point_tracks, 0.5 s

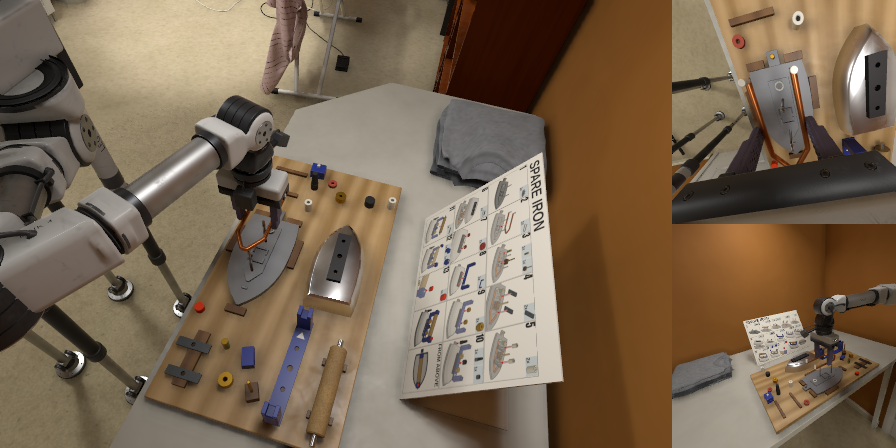R -147 -13 761, -7 59 81, 96 26 -11, 59. Base. Camera 752, 7 -59 -80
0: (251.1, 172.3, 0.664)
1: (237.9, 210.8, 0.765)
2: (276.9, 221.5, 0.757)
base: (0.000, 0.000, 0.000)

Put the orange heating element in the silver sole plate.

0: (251.5, 209.4, 0.711)
1: (241.4, 242.1, 0.811)
2: (273.7, 251.1, 0.804)
